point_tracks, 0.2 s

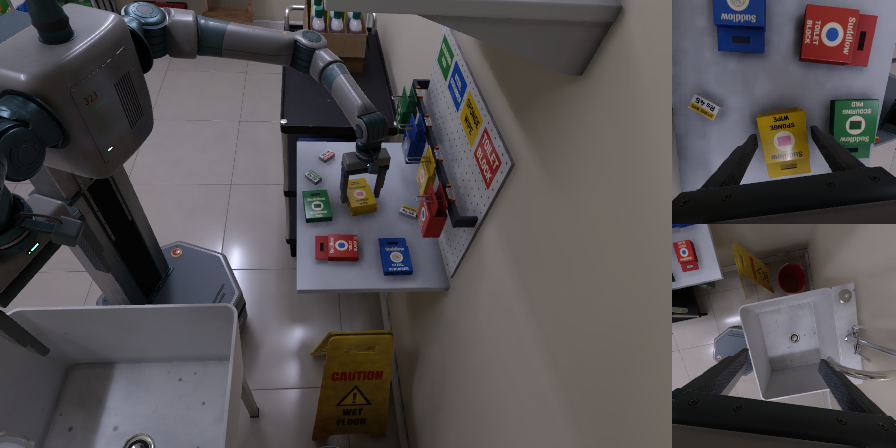R -385 116 604, -7 62 78, -28 74 -61, 128. L 74 -88 1273, -7 62 78, -96 17 -22, 97. Base. Camera 974, 7 -62 -78
0: (28.3, 256.6, 0.510)
1: (102.3, 262.1, 0.649)
2: (33.3, 349.6, 0.559)
10: (364.0, 166.1, 1.180)
11: (340.8, 197.4, 1.261)
12: (377.0, 191.7, 1.286)
base: (0.000, 0.000, 0.000)

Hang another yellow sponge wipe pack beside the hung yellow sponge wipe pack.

0: (27.9, 256.6, 0.510)
1: (102.1, 262.0, 0.649)
2: (33.1, 349.5, 0.558)
10: (363.8, 166.8, 1.182)
11: (340.8, 198.0, 1.263)
12: (376.9, 192.2, 1.288)
